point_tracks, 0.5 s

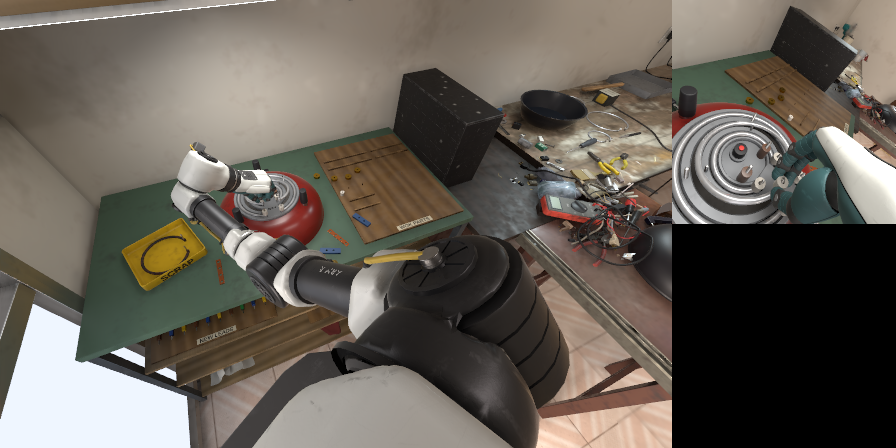R -220 -76 810, -3 51 86, 83 -47 30, 5, tips 15 38 123, 23 58 125, 6 58 124, -10 43 56, -22 42 51. Base. Head -51 51. Camera 732, 0 -63 -78
0: (249.7, 168.9, 0.707)
1: (255.4, 198.7, 0.806)
2: (263.4, 194.9, 0.814)
3: (0.015, 0.038, 0.123)
4: (0.023, 0.058, 0.125)
5: (0.006, 0.058, 0.124)
6: (-0.010, 0.043, 0.056)
7: (-0.022, 0.042, 0.051)
base: (0.000, 0.000, 0.000)
head: (-0.890, 0.888)

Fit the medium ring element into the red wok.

0: (251.0, 181.5, 0.712)
1: (257.5, 205.0, 0.820)
2: (263.6, 201.7, 0.825)
3: (0.016, 0.051, 0.119)
4: (0.021, 0.049, 0.121)
5: (0.006, 0.051, 0.121)
6: (-0.011, 0.043, 0.055)
7: (-0.021, 0.041, 0.052)
